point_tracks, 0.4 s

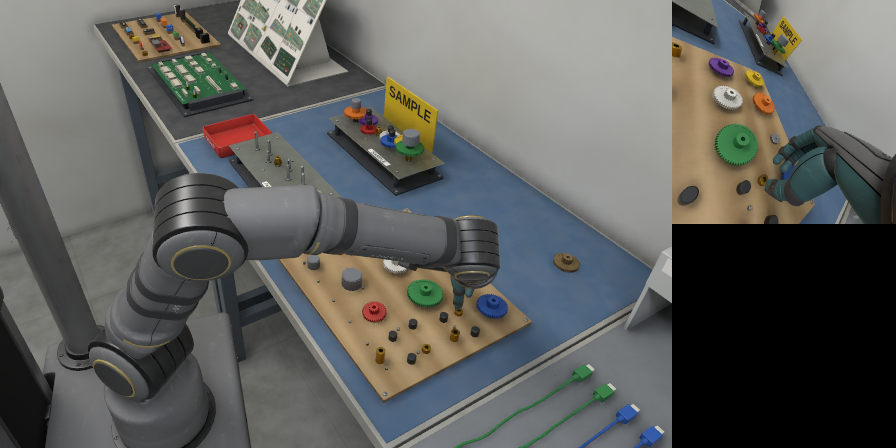R 193 110 858, -2 77 63, 45 -56 69, 18, tips 13 24 104, 20 55 106, 5 55 106. Base. Camera 669, 1 -77 -64
0: (474.5, 235.6, 0.782)
1: (457.1, 303.3, 0.844)
2: (464.6, 287.0, 0.871)
3: (0.013, 0.024, 0.104)
4: (0.020, 0.055, 0.106)
5: (0.005, 0.055, 0.106)
base: (0.000, 0.000, 0.000)

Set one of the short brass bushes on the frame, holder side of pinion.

0: (471.0, 250.7, 0.799)
1: (455.2, 313.7, 0.866)
2: (460.6, 301.7, 0.885)
3: (0.013, 0.028, 0.104)
4: (0.020, 0.048, 0.105)
5: (0.005, 0.050, 0.105)
